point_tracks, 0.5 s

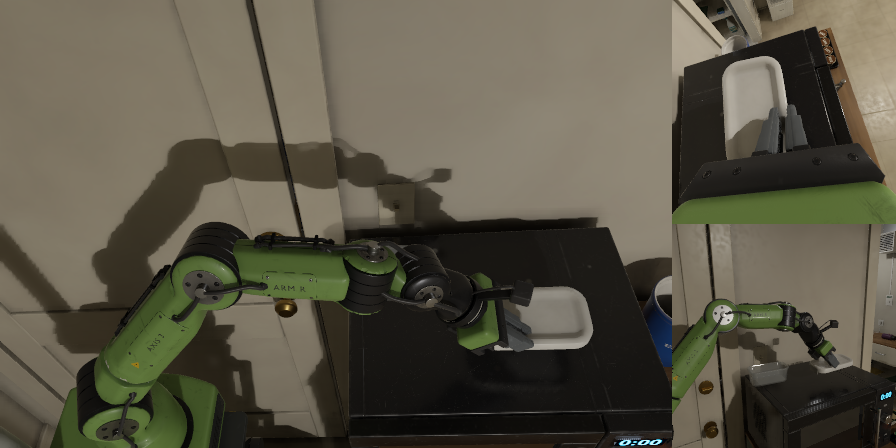R 269 165 817, 74 44 52, -5 80 -60, 11. Camera 843, -10 -65 -75
0: (468.4, 306.3, 0.755)
1: (517.3, 326.5, 0.826)
2: (520.3, 345.9, 0.808)

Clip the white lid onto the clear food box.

0: (392.8, 270.1, 0.782)
1: (445.1, 295.0, 0.852)
2: (445.4, 307.2, 0.841)
